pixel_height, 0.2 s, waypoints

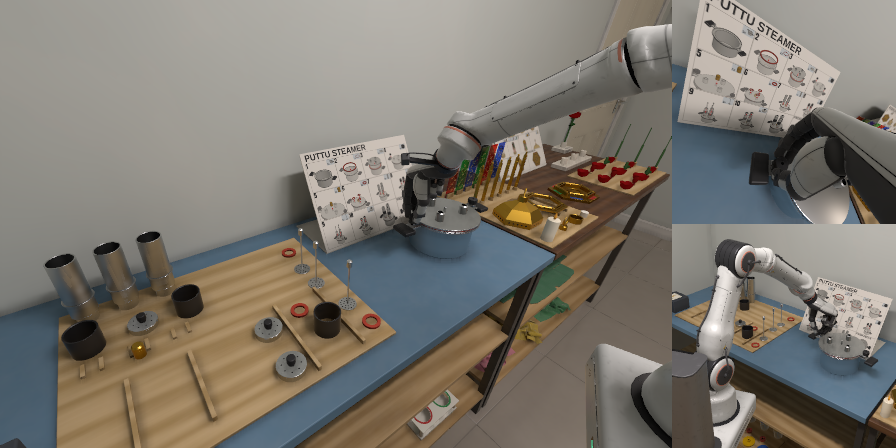R 229 436 804, -1 100 -1, -10 0 100, 17, tips 22 48 176, 33 86 177, 9 87 177, -15 61 79, -32 60 72. Base. Camera 571, 1 50 86, 100 -2 0

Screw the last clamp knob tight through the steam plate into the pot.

R414214135500576499485t500512496i499492497m500492497r500500500l501500500
